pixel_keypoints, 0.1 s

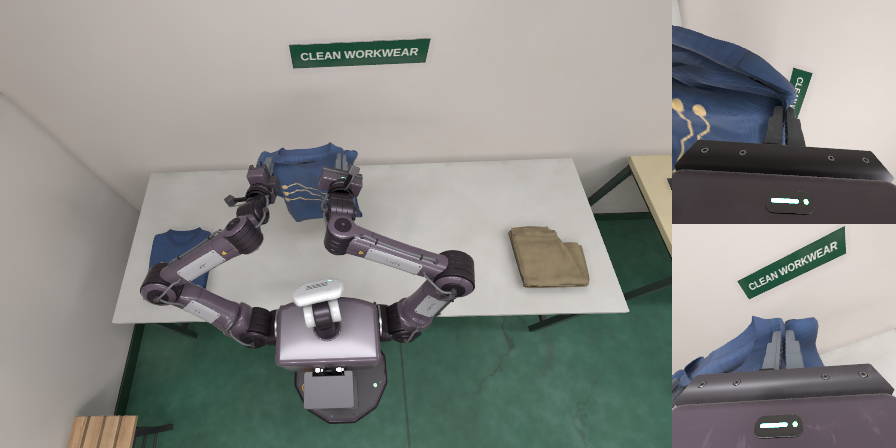R 14 -187 1013, 2 -76 65, 96 19 20, 4. L -198 -181 1043, 8 -76 65, -17 -65 -74, 4. Base. Camera 1554, -4 -44 -90

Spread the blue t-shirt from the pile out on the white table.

R504445500502401500507403499 L424449500432405503433410497 B497442498
